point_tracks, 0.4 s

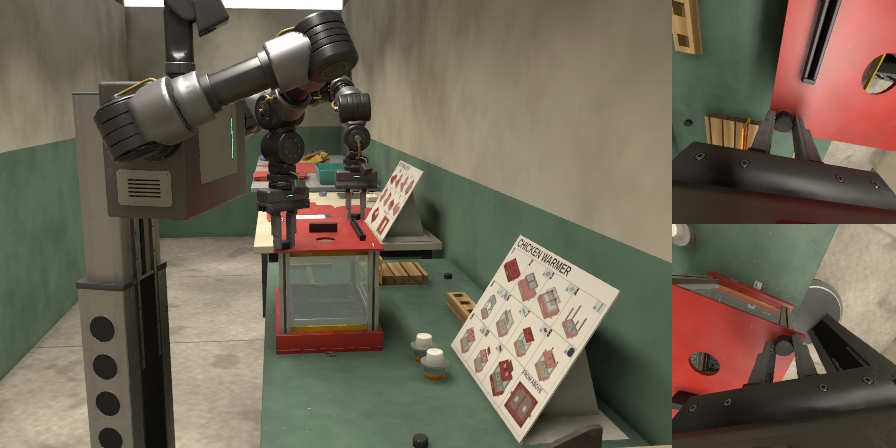R -115 40 1376, 0 98 20, -76 13 -64, 25. L 54 -27 1707, 0 98 20, -100 1 -7, 25. Base. Camera 566, 0 -98 -20
0: (282.3, 187.1, 1.352)
1: (291.3, 239.4, 1.390)
2: (274.8, 242.4, 1.361)
10: (354.9, 169.4, 1.683)
11: (346.4, 213.1, 1.706)
12: (362.7, 212.9, 1.709)
base: (0.000, 0.000, 0.000)

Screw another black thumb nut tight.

0: (282.4, 187.1, 1.352)
1: (287.7, 240.6, 1.379)
2: (278.8, 241.2, 1.373)
10: (355.0, 169.4, 1.685)
11: (351.0, 212.9, 1.711)
12: (358.2, 213.2, 1.706)
